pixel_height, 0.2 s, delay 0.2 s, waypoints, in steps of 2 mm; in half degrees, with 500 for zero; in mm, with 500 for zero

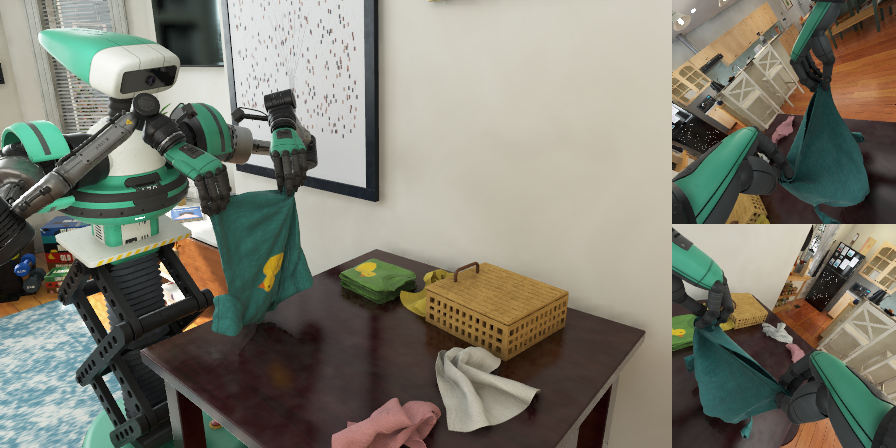R -247 291 1006, 10 99 13, 90 -4 -44, 0, tips 16 43 122, 21 56 125, 4 54 124, -13 51 122, -27 53 109. L -128 295 1145, 3 99 -15, -17 15 97, 0, tips 4 -58 115, 19 -43 120, 3 -64 128, -13 -51 122, -27 -53 109. Camera 1352, -1 32 95, 100 3 0

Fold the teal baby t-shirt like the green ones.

R220220516502501502501t500508497i499492497m500500499r500501500l500500500 L286201514501500500500t515483490i501506497m502519491r500500500l500500500
